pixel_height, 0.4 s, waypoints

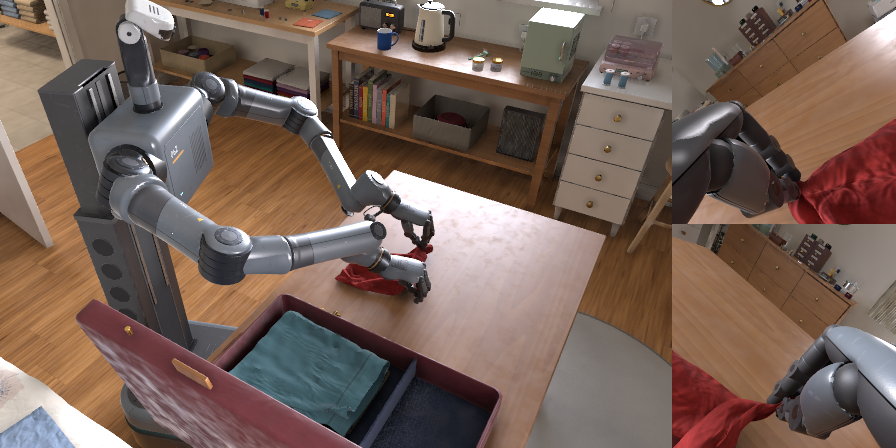R 184 998 998, 28 96 5, 94 -27 -19, 0, tips 12 46 121, 24 48 124, 6 53 128, -13 48 121. L 221 999 1181, 27 96 -5, -94 27 19, 0, tips 16 -39 124, 24 -51 125, 6 -45 124, -13 -47 121. Base. Camera 1054, -1 62 79, 100 2 0

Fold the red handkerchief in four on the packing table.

R427295041499501496500t509527486i498481490m500484491r500501500 L431248040500500496500t504480492i499515494m500504498r500500500
